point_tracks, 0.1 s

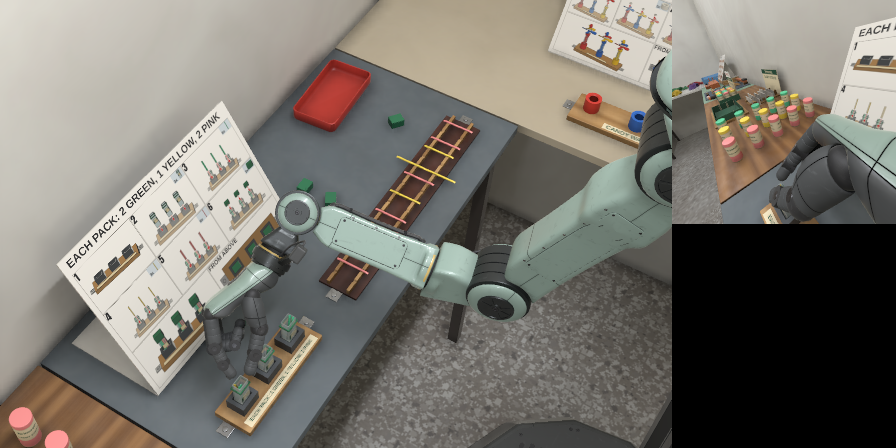R -153 226 1534, 12 99 6, -99 12 -8, 2, tips 20 41 149, 21 71 150, 8 53 89, -14 49 80. Base. Camera 1449, 1 -62 -78
0: (229.1, 290.7, 1.527)
1: (245.4, 364.3, 1.535)
2: (231.9, 366.1, 1.533)
3: (0.020, 0.041, 0.149)
4: (0.021, 0.071, 0.150)
5: (0.008, 0.053, 0.089)
6: (-0.014, 0.049, 0.080)
base: (0.000, 0.000, 0.000)

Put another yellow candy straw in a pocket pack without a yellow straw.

0: (243.1, 273.6, 1.527)
1: (258.6, 345.6, 1.547)
2: (246.1, 347.5, 1.544)
3: (0.020, 0.042, 0.149)
4: (0.021, 0.070, 0.150)
5: (0.008, 0.053, 0.090)
6: (-0.013, 0.049, 0.080)
